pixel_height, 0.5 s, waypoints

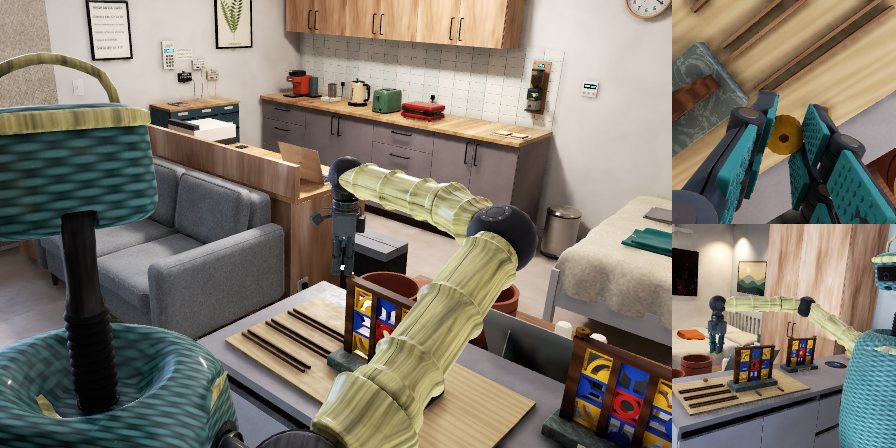R 39 605 1294, 0 100 -1, 10 1 100, 21. Base. Camera 821, 1 36 93, 100 -4 0

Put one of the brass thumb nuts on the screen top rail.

R346256252499430501479 B500500500
